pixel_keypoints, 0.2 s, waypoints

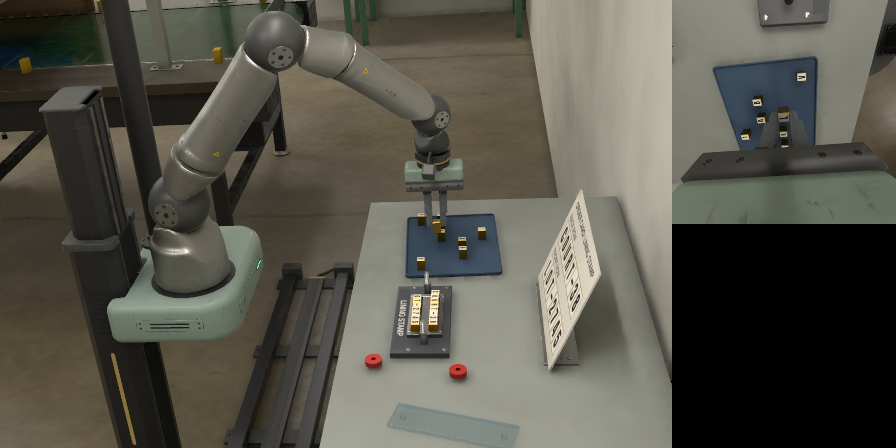R 200 -10 1902, 10 88 46, -99 4 12, 15. Base. Camera 977, -9 -88 -46

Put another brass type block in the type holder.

R591418474598501476588502475 B500500500
